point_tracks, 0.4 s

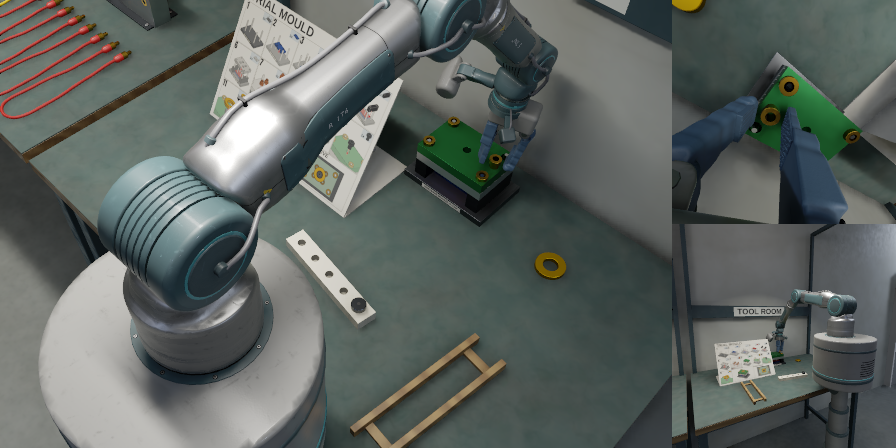R 289 -132 1417, -9 58 81, -91 -37 17, 34. Base. Camera 1156, 0 -62 -79
0: (504.0, 109.7, 1.320)
1: (500.1, 159.1, 1.413)
2: (473.4, 149.0, 1.422)
base: (0.000, 0.000, 0.000)

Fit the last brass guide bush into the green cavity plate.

0: (503.8, 110.2, 1.320)
1: (500.1, 157.8, 1.415)
2: (472.3, 154.0, 1.414)
